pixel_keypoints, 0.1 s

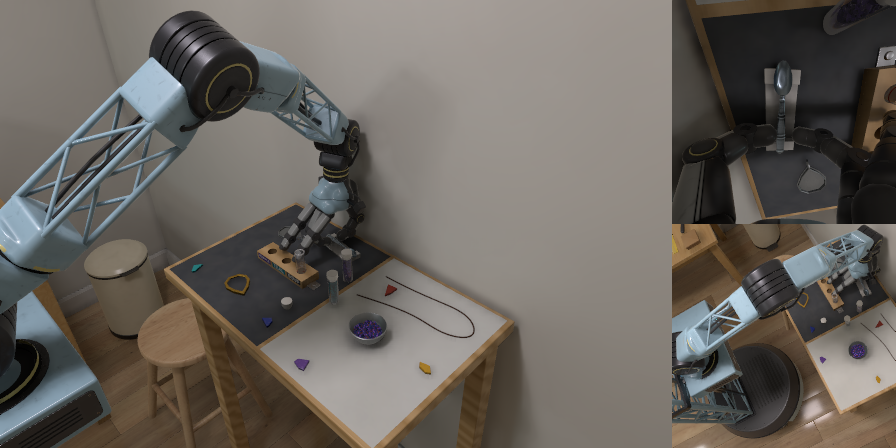R -4 42 1286, -2 86 51, -83 27 -49, 18, tips 0 -21 158, 30 124 157, 0 20 160, -30 124 157. Base. Camera 766, -5 -83 -55

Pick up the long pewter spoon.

R500459503506520504491527500t500495500i500500499m500500500r500500499 B500500500
